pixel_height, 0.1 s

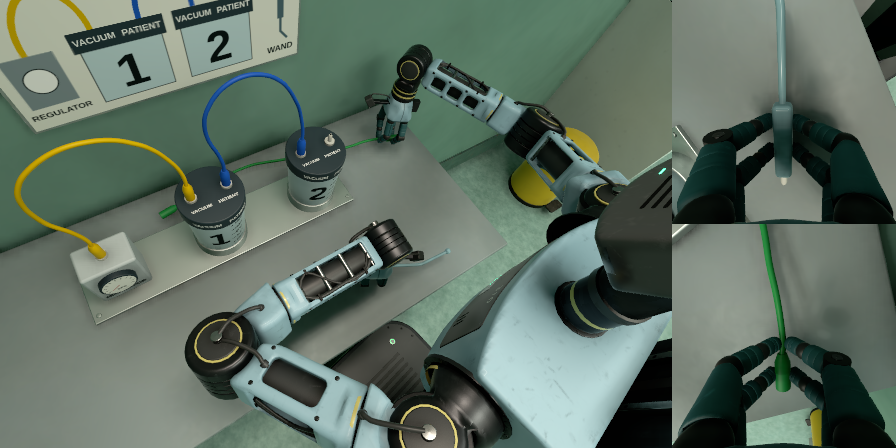R 244 787 703, -6 99 -12, -14 11 98, 2, tips 19 -10 132, 19 8 132, -19 11 129, -19 -14 131. L 183 789 319, 8 98 21, 4 20 -98, 12, tips 18 13 130, 19 -16 130, -19 -15 130, -19 14 130. Base. Camera 831, 12 88 47, 99 -13 0

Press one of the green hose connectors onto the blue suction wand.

R386149055488533502498t500543461i500449433m500450443r500552442 L383256054513530499488t500464476i500551442m500550439r500450444 B500500500
